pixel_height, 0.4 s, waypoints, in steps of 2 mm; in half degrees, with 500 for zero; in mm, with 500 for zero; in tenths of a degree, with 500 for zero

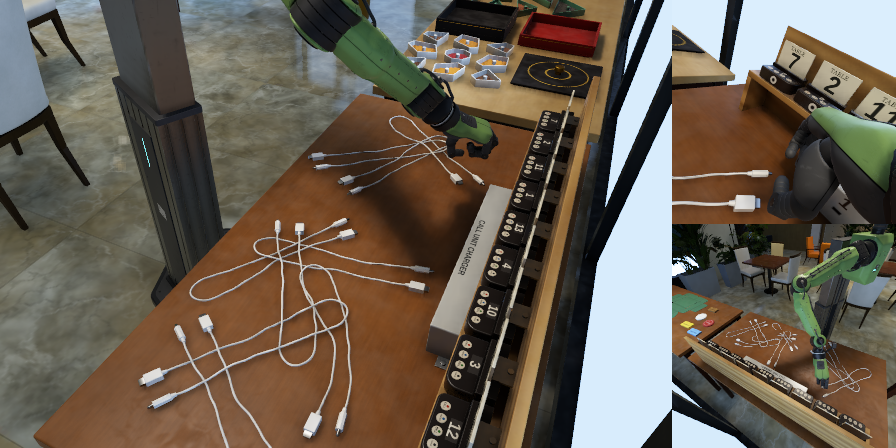R 304 651 990, 15 97 19, 99 -14 -4, 15, tips 17 26 106, 17 68 108, 6 44 74, -10 40 66. Base. Camera 1536, 0 65 76, 100 -1 0

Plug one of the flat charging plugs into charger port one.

R471159436517547497501t500500500i500500500m500500500r500500500 B500500500
